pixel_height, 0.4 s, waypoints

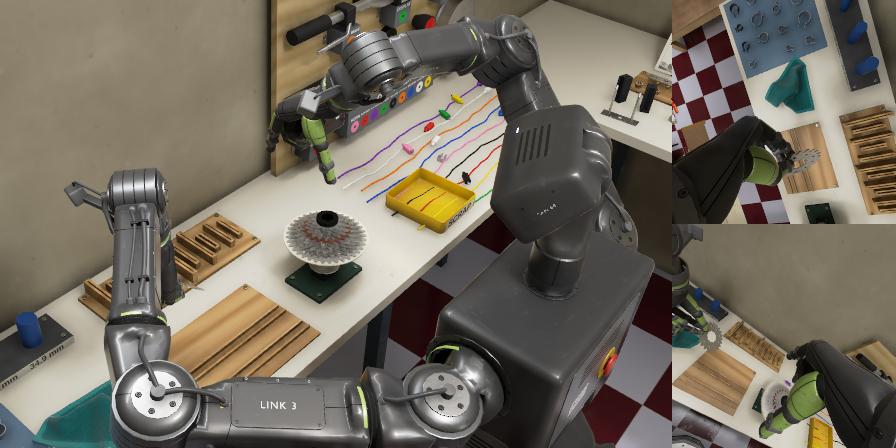R -18 679 978, 0 100 0, -77 0 64, 72, tips 15 -12 123, 15 105 124, 6 44 75, -10 40 69, -21 38 62. L -211 840 877, 24 71 66, 24 -70 67, 0, tips 15 -40 124, 24 -52 126, 6 -52 125, -10 -43 56, -22 -42 51. Base. Camera 1067, 3 63 77, 100 -5 0

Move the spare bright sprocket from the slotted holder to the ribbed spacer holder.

R298160388500500500499t500500500i500500500m500500500r500501497l500501497 L168325131500500500501t502489496i499505498m500505497r500501500l501501500 B500500500
